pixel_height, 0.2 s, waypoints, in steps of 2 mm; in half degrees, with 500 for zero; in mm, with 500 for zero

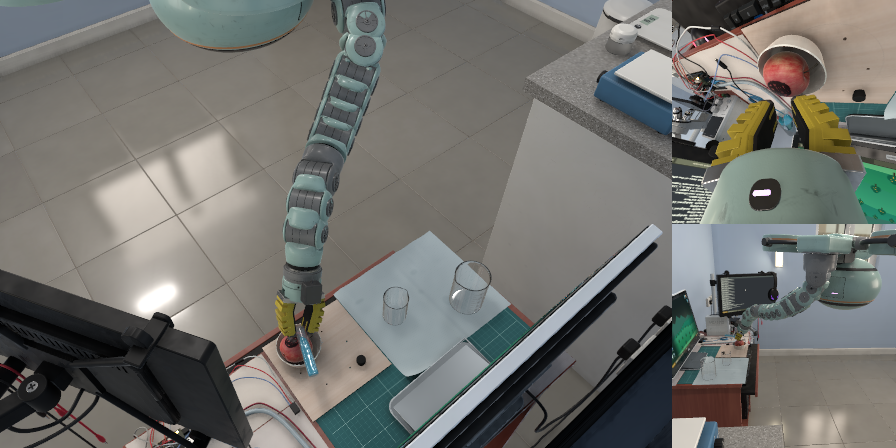R -102 855 454, -11 81 -57, 89 34 30, 16. Camera 1711, -3 77 63, 100 4 0

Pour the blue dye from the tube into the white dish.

R298326428498506495496
